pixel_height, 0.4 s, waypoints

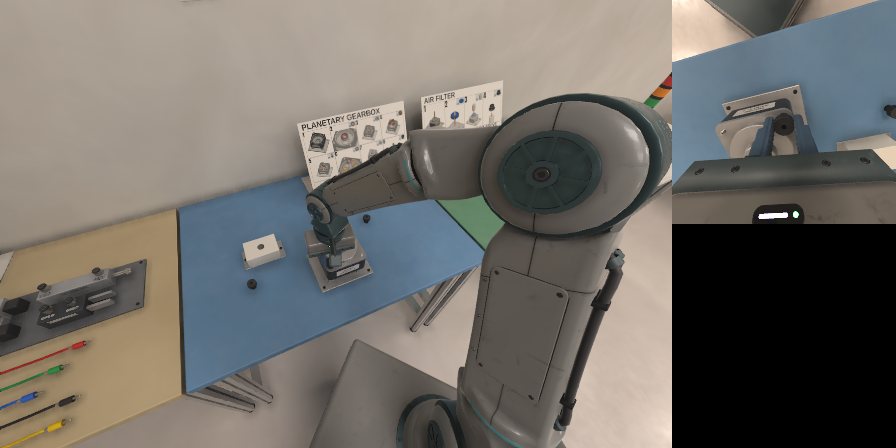R -14 570 349, 0 100 0, -97 0 -24, 25. Base. Head 26 50. Camera 690, 0 77 64, 100 0 0

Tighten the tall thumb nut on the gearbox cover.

R330261119500612500475 B500500500
